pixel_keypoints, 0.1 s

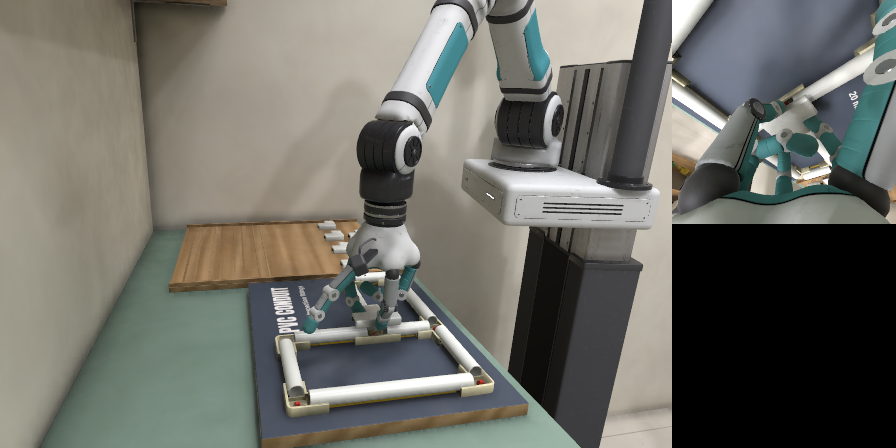R 64 139 688, -3 96 29, -22 -29 93, 38, tips 0 -11 147, 111 -36 130, 21 28 147, -20 28 147, 20 6 93. Base. Camera 387, 3 -96 -28

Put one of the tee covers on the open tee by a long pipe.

R546531501546653514538632494t500507496i501500499m496494498r504494498l500500500 B500500500
